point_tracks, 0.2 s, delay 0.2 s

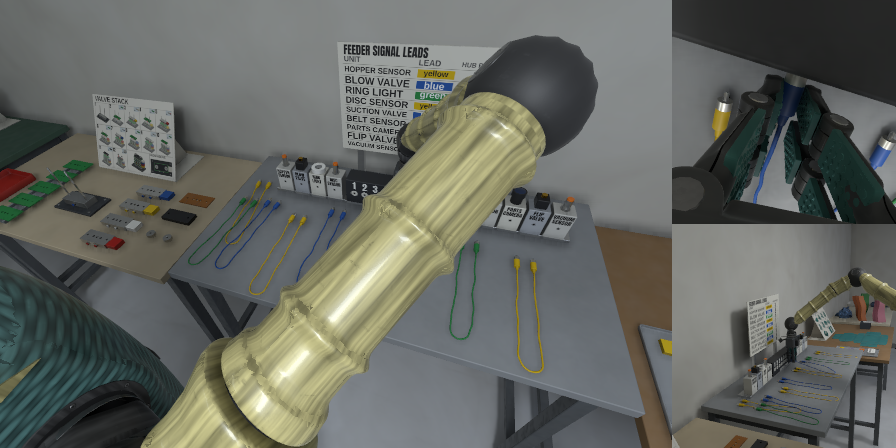R 206 -46 964, 5 71 71, 94 20 -27, 13. Base. Camera 722, -7 -71 -70
0: (408.5, 174.7, 0.879)
1: (398.6, 206.4, 0.968)
2: (409.8, 208.4, 0.959)
base: (0.000, 0.000, 0.000)

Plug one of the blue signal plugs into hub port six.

0: (409.2, 172.6, 0.886)
1: (402.0, 204.7, 0.973)
2: (408.7, 205.9, 0.967)
